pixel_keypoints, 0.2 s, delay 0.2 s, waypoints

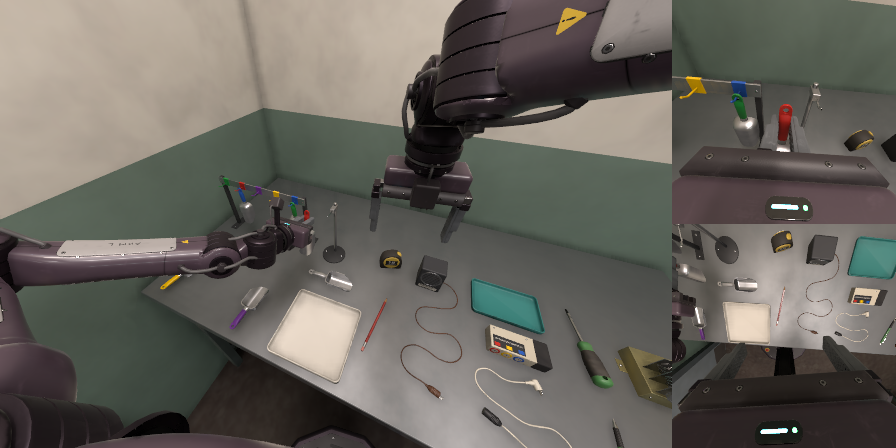R 127 8 389, 0 74 67, 97 15 -17, 110. L -84 -10 656, 37 -31 88, 92 26 -29, 14. Base. Camera 637, 0 -74 -67

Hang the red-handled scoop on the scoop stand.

R590411499534497499611514499 L447516501474494503467492497 B500500500
